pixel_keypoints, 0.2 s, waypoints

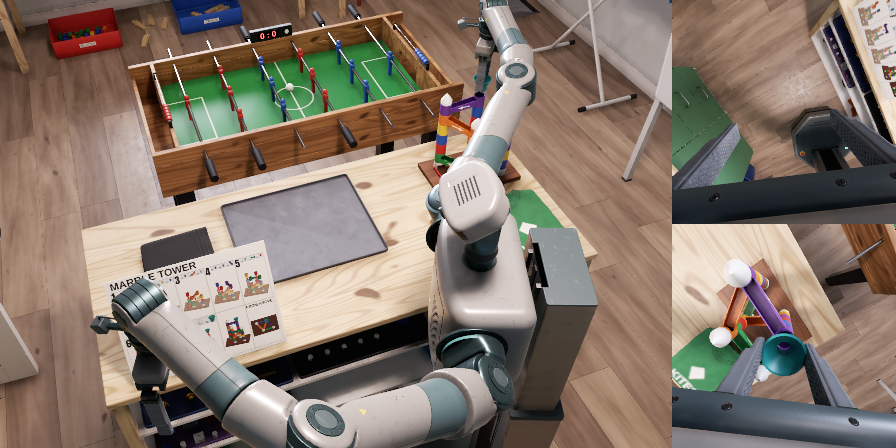R 464 -453 2201, 2 70 72, 37 -67 64, 55. L -296 308 1255, 2 70 72, 3 -72 70, 128. Base. Camera 1610, -2 -70 -72

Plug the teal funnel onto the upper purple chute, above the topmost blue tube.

R648246506641302508645286505 L324696500344699500329807500 B500500500
